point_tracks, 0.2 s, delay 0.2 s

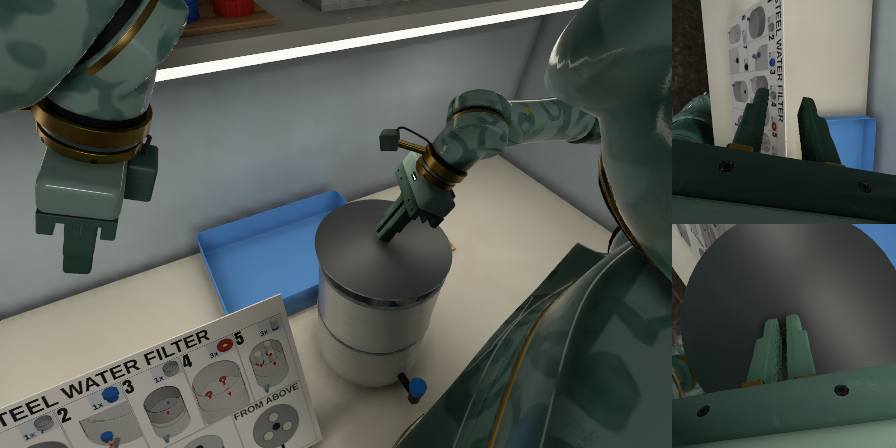R 79 10 629, -50 66 56, -9 -68 72, 7. L -227 18 351, -45 67 59, -26 -73 63, 28. Base. Camera 784, 3 -72 -69
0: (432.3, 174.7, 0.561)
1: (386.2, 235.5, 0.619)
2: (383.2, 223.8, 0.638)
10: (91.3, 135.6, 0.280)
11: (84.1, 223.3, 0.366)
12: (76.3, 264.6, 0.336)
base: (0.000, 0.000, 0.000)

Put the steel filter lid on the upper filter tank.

0: (430.6, 182.9, 0.576)
1: (385.4, 239.9, 0.637)
2: (383.2, 231.3, 0.651)
10: (91.6, 135.5, 0.280)
11: (84.3, 223.3, 0.366)
12: (76.6, 264.5, 0.336)
